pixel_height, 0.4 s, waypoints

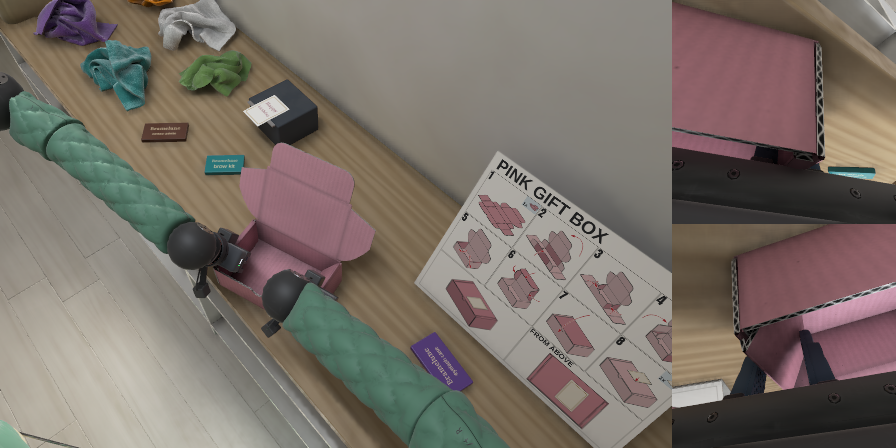R -39 986 523, 21 85 49, -85 -9 51, 34. L -214 1014 632, 26 86 45, -86 -1 50, 11. Base. Camera 1037, 0 82 58, 100 0 0

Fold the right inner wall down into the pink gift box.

R320297029493500489482 L241255015502501499497 B500500500
